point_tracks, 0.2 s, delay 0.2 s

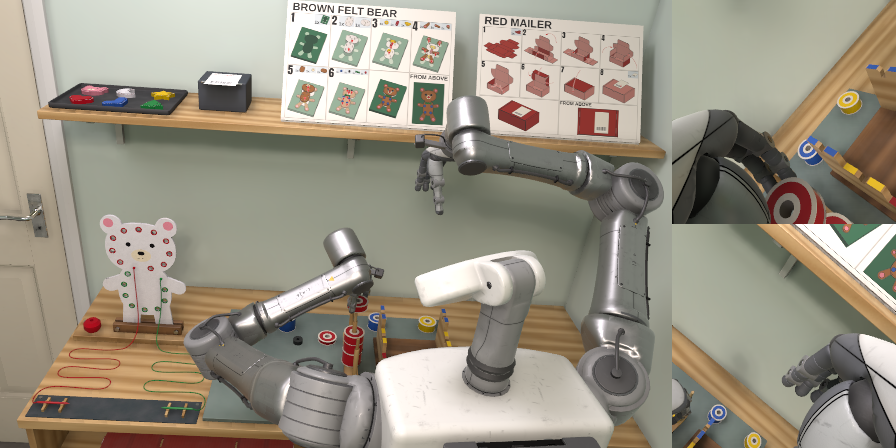R 203 -60 1235, -7 89 45, -11 -46 88, 104, tips 9 -10 133, 25 112 135, 7 113 135, -11 113 131. L 54 194 1425, -7 89 46, -34 41 -85, 47, tips 13 -18 134, 26 -82 135, 7 -81 135, -11 -46 60. Base. Camera 1058, 7 -89 -46
0: (436.1, 143.5, 1.181)
1: (435.5, 208.0, 1.181)
2: (421.0, 184.4, 1.290)
3: (0.009, -0.010, 0.133)
4: (0.025, 0.112, 0.135)
5: (0.007, 0.113, 0.135)
6: (-0.011, 0.113, 0.131)
10: (360.9, 259.3, 1.370)
11: (352.3, 307.2, 1.396)
12: (360.5, 293.1, 1.453)
13: (0.013, -0.018, 0.134)
14: (0.026, -0.082, 0.135)
15: (0.007, -0.081, 0.135)
16: (-0.011, -0.046, 0.060)
base: (0.000, 0.000, 0.000)

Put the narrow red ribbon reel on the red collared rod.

0: (435.9, 143.4, 1.180)
1: (435.4, 208.0, 1.180)
2: (420.9, 184.4, 1.289)
10: (359.9, 271.0, 1.388)
11: (351.9, 316.5, 1.420)
12: (358.2, 305.5, 1.464)
13: (0.013, -0.031, 0.132)
14: (0.025, -0.076, 0.134)
15: (0.007, -0.076, 0.134)
